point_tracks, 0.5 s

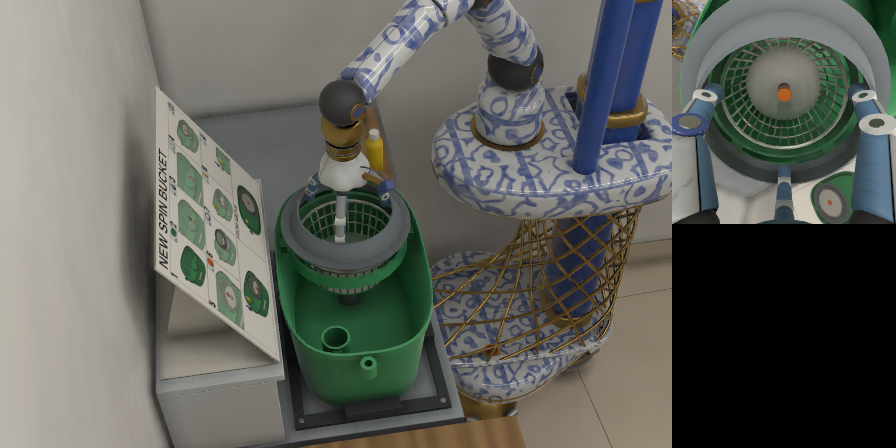R 17 -20 1603, 3 69 72, -92 31 -25, 142, tips 0 -77 148, 69 42 147, -70 41 147. Base. Camera 1386, -4 -69 -72
0: (342.9, 162.5, 1.516)
1: (385.2, 198.3, 1.623)
2: (303.0, 225.6, 1.582)
3: (0.000, -0.077, 0.148)
4: (0.069, 0.042, 0.147)
5: (-0.070, 0.041, 0.147)
base: (0.000, 0.000, 0.000)

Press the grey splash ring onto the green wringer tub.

0: (343.2, 164.7, 1.518)
1: (385.5, 200.5, 1.625)
2: (303.4, 227.8, 1.584)
3: (0.000, -0.088, 0.143)
4: (0.084, 0.048, 0.138)
5: (-0.085, 0.049, 0.138)
